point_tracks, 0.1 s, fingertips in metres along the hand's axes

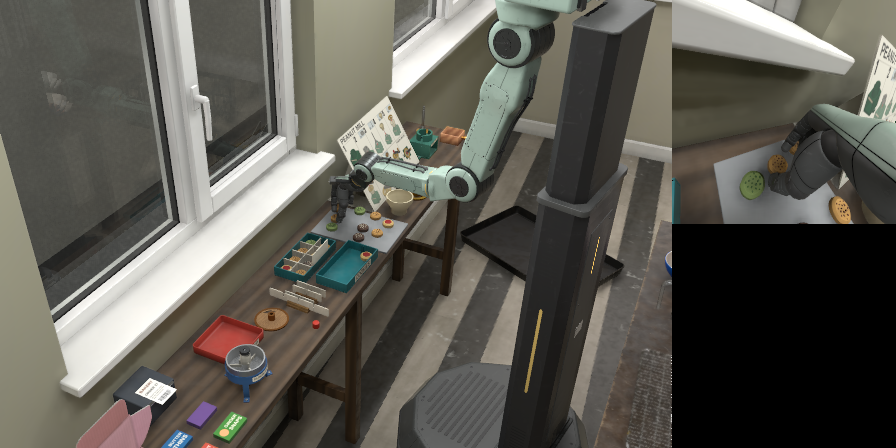R 3 -37 2376, -19 84 50, -24 -53 81, 25, tips 19 26 149, 19 87 150, 8 52 90, -13 48 80. Camera 1321, -1 -83 -55
0: (343.5, 178.0, 2.316)
1: (337.7, 215.0, 2.358)
2: (334.2, 207.6, 2.394)
3 thumb: (0.019, 0.026, 0.149)
4 index: (0.019, 0.087, 0.150)
5 middle: (0.008, 0.052, 0.090)
6 ring: (-0.013, 0.048, 0.080)

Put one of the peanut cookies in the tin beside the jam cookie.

0: (343.5, 180.6, 2.321)
1: (337.7, 217.5, 2.363)
2: (334.2, 210.0, 2.400)
6 ring: (-0.014, 0.049, 0.079)
